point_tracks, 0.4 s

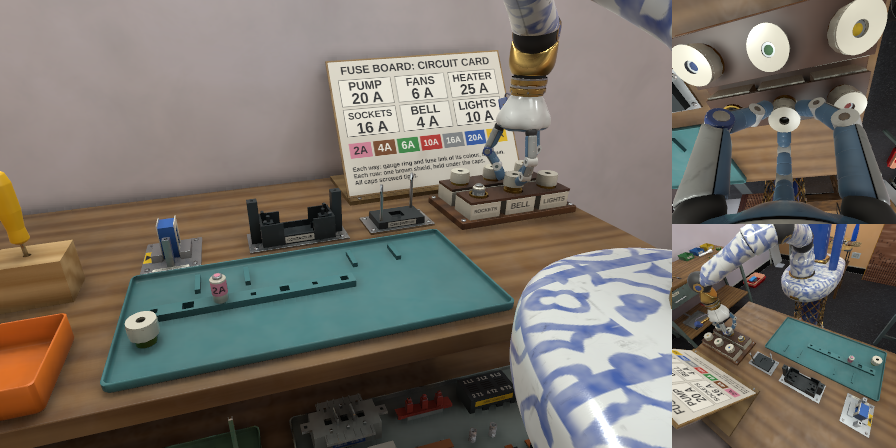R 340 -94 848, 2 91 42, 89 17 -41, 31, tips 0 -23 146, 21 11 146, -21 12 146. Base. Camera 371, -4 -90 -43
0: (523.3, 109.7, 0.797)
1: (499.6, 171.9, 0.858)
2: (527.8, 175.2, 0.838)
3: (0.000, -0.023, 0.146)
4: (0.021, 0.011, 0.146)
5: (-0.021, 0.012, 0.146)
base: (0.000, 0.000, 0.000)

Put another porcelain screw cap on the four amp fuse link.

0: (523.9, 111.7, 0.797)
1: (501.9, 171.9, 0.868)
2: (526.7, 179.2, 0.827)
3: (0.000, -0.025, 0.147)
4: (0.022, 0.012, 0.146)
5: (-0.022, 0.013, 0.146)
